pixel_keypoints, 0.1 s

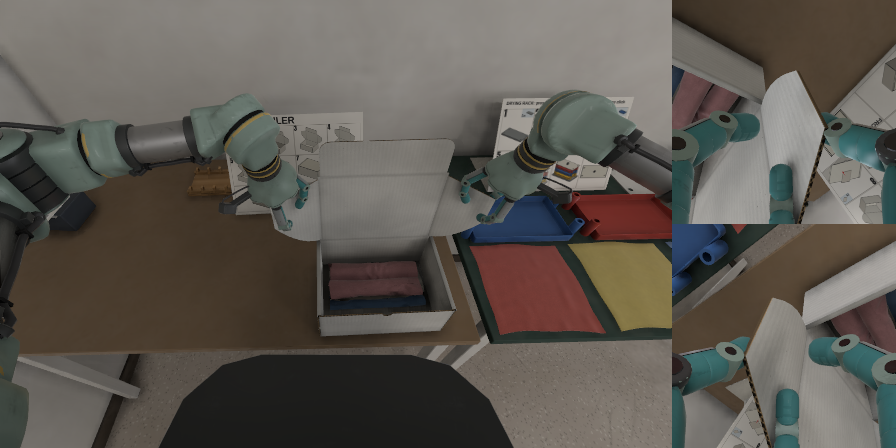R 309 -42 632, -12 44 89, -88 36 -30, 41, tips 0 -29 147, 24 14 146, -23 16 146. L -103 -28 621, 10 43 90, -92 -31 25, 40, tips 0 29 147, 24 -14 147, -22 -15 146. Base. Head 0 50. Camera 725, 0 -64 -77

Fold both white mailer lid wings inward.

R678421497652465495631476503t500502499i500500500m497496500 L438432500439474499467485502t500497499i500500500m494503501 B500500500
